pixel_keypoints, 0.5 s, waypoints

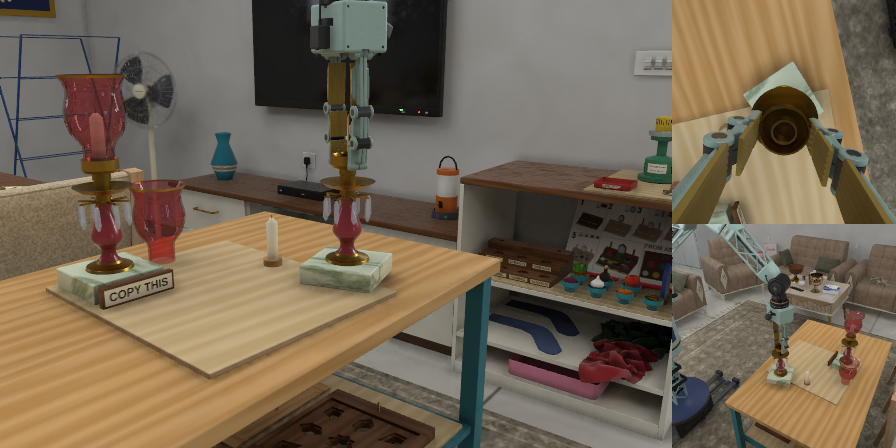R 19 -122 1073, 0 97 25, 46 23 -86, 58. Base. Camera 390, 0 -97 -26

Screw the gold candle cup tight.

R512284501517388499504396503 B500500500
